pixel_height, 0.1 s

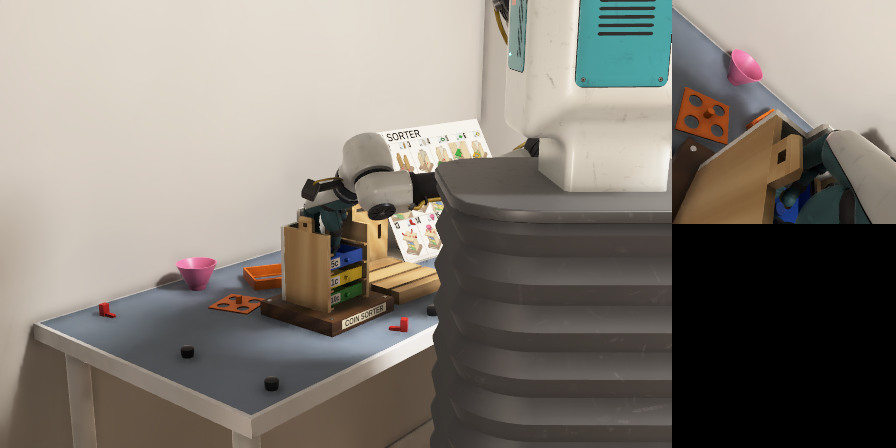R -20 396 1399, 4 97 22, -62 -15 77, 13, tips 14 33 124, 24 60 126, 6 62 126, -10 41 60, -22 40 54. Base. Camera 516, 0 24 97, 100 1 0

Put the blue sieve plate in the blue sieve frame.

R325240134500500500502t501498500i500502500m500500500r500500501l501499501 B500500500
